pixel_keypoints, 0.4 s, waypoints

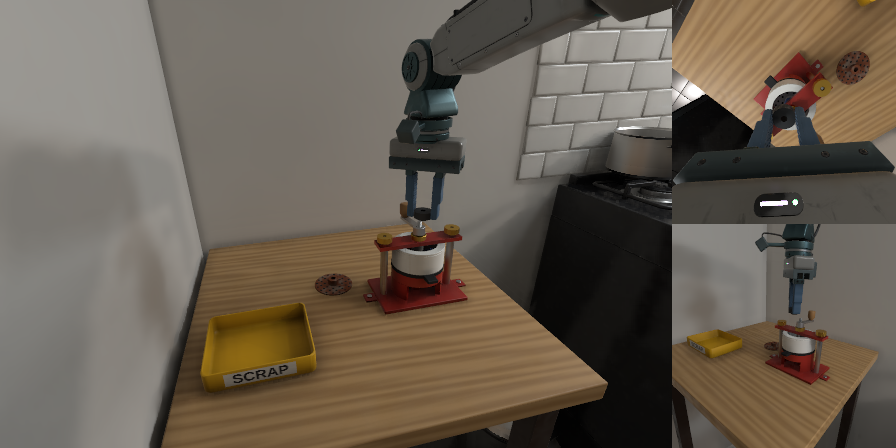R 149 -24 593, 4 92 40, -89 -15 43, 29. Camera 407, -4 -91 -41

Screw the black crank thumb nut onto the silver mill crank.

R587370543595474552572472528
